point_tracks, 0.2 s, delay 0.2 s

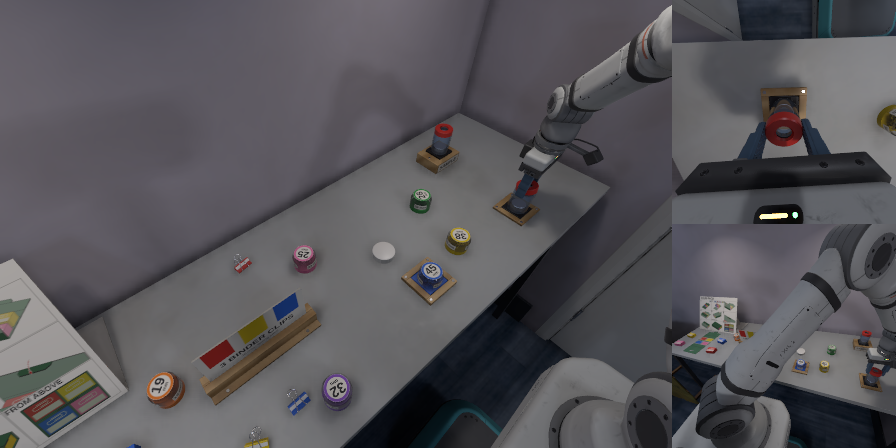R 475 -92 838, 3 65 76, -74 52 -42, 49. Camera 666, -3 -66 -75
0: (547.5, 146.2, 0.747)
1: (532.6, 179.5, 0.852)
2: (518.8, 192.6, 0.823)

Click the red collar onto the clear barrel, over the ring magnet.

0: (548.6, 145.0, 0.743)
1: (532.5, 179.8, 0.846)
2: (521.0, 190.7, 0.822)
